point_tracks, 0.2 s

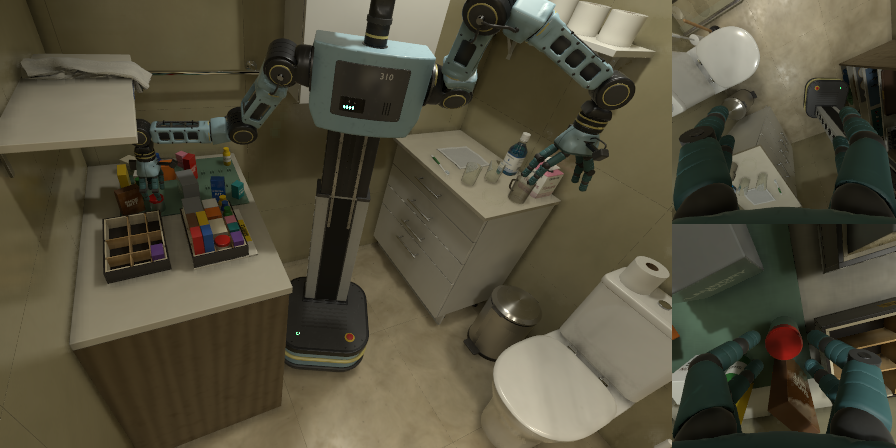R -627 -111 1225, -13 76 64, 19 65 -73, 48, tips 19 -32 131, 19 32 131, -19 32 131, -19 -32 131. L 539 -110 874, -13 76 64, -99 -10 -8, 112, tips 19 66 131, 19 -66 131, -19 -66 131, -19 66 131. Base. Camera 863, 13 -76 -64
0: (146.1, 160.5, 1.148)
1: (155.3, 185.1, 1.250)
2: (151.7, 196.6, 1.200)
3: (0.019, -0.032, 0.131)
4: (0.019, 0.032, 0.131)
5: (-0.019, 0.032, 0.131)
6: (-0.019, -0.032, 0.131)
10: (581.8, 133.5, 0.797)
11: (528.4, 175.2, 0.869)
12: (578.9, 181.3, 0.879)
13: (0.019, 0.066, 0.131)
14: (0.019, -0.066, 0.131)
15: (-0.019, -0.066, 0.131)
16: (-0.019, 0.066, 0.131)
base: (0.000, 0.000, 0.000)

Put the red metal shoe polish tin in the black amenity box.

0: (147.3, 165.8, 1.161)
1: (156.4, 189.6, 1.263)
2: (152.9, 201.3, 1.212)
5: (-0.019, 0.033, 0.131)
6: (-0.019, -0.033, 0.131)
10: (581.8, 133.6, 0.797)
11: (528.4, 175.3, 0.869)
12: (578.9, 181.4, 0.879)
